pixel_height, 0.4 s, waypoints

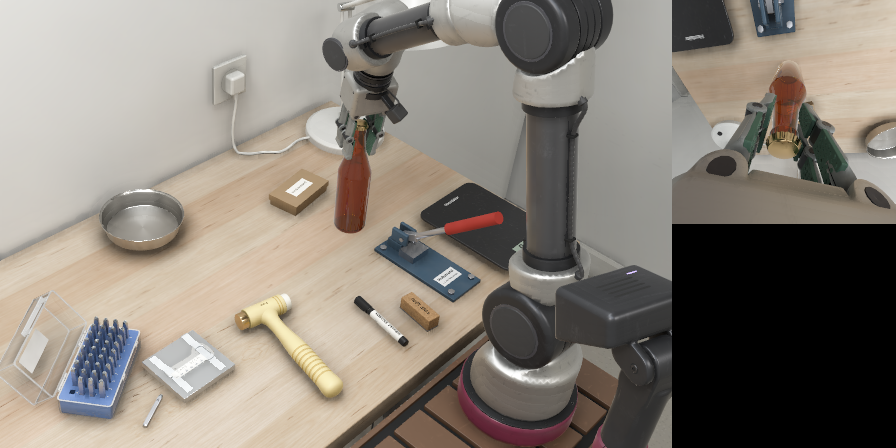R 106 898 1353, -8 98 19, -92 0 -40, 32. Camera 1086, 5 63 78, 100 -8 0

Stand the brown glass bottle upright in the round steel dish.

R358116236500500499468
